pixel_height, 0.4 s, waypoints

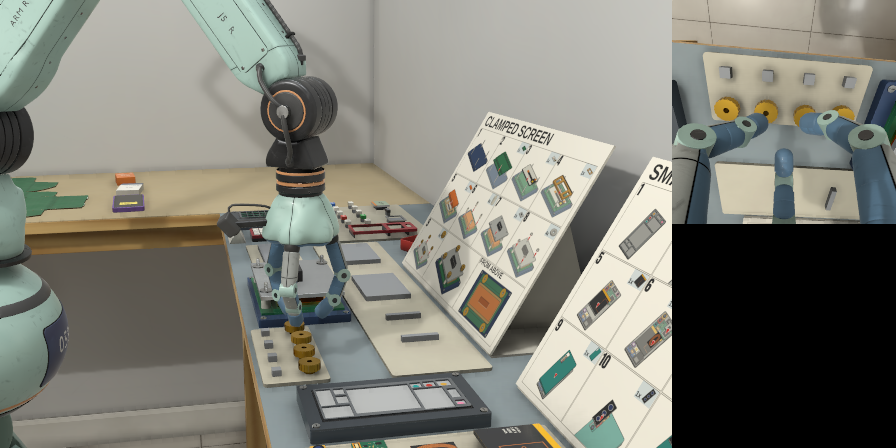R -45 346 980, -1 100 0, 25 0 97, 33, tips 0 -24 146, 21 12 146, -21 12 147. Base. Camera 410, 0 24 97, 100 1 0

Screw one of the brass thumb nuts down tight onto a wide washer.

R308314062499516499499t500500500i500500500m500500500 B500500500
